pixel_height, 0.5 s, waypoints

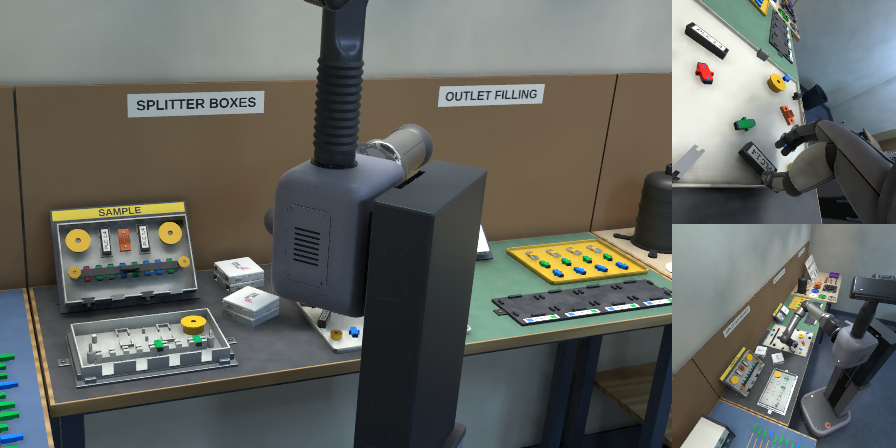R 28 810 1657, 0 100 -1, 98 0 -19, 32, tips 13 17 104, 20 62 105, 5 61 105, -8 34 56. Base. Camera 857, 2 36 93, 100 -6 0

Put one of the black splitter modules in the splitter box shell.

R324308034500500500501t500500501i500499500m500500500r500500499 B500500500
